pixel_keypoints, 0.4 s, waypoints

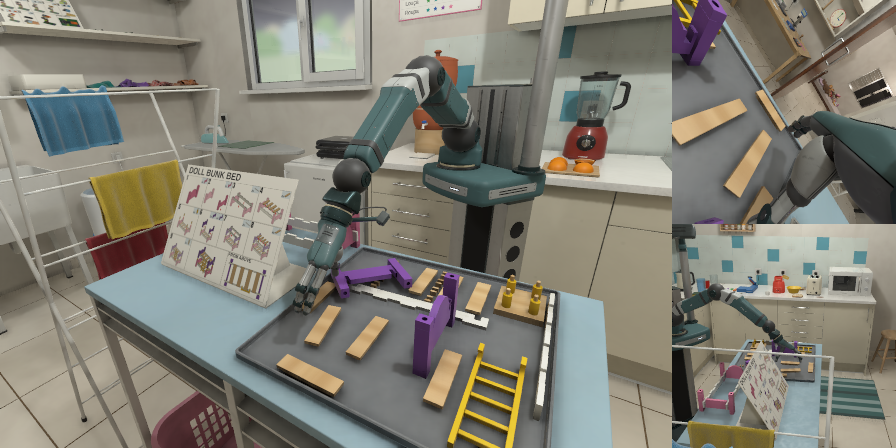R -30 133 688, -14 89 44, -41 35 -84, 96, tips 15 -24 117, 21 117 118, 4 118 119. Base. Camera 462, -4 -93 -37

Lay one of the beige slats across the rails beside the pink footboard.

R491555504496608502469657501t500500500i500501500m500500500 B500500500
